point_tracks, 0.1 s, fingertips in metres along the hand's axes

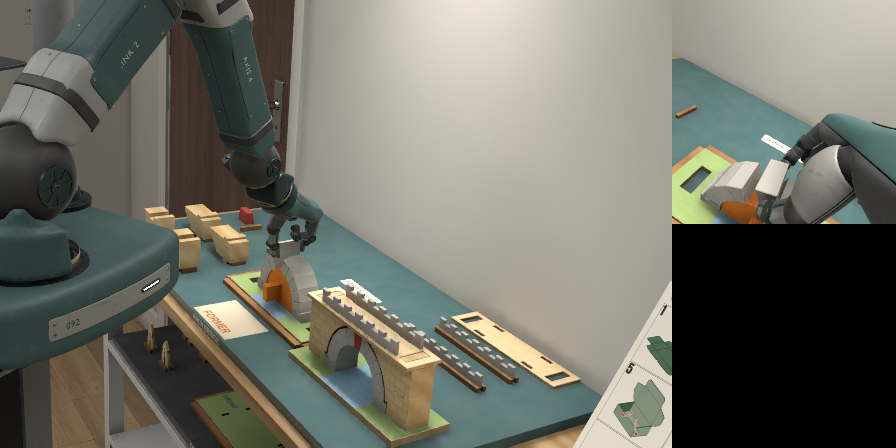R -79 39 1603, -23 76 61, 85 -16 51, 22, tips 15 20 124, 15 71 126, 7 43 69. Base. Camera 732, 7 -94 -35
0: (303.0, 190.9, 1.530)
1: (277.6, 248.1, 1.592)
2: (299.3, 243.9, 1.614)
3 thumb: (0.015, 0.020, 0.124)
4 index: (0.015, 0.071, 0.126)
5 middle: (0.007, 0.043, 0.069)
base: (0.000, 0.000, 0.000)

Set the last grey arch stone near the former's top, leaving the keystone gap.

0: (306.6, 197.2, 1.534)
1: (283.7, 251.4, 1.603)
2: (298.2, 249.3, 1.616)
3 thumb: (0.015, 0.026, 0.124)
4 index: (0.016, 0.065, 0.125)
5 middle: (0.006, 0.043, 0.069)
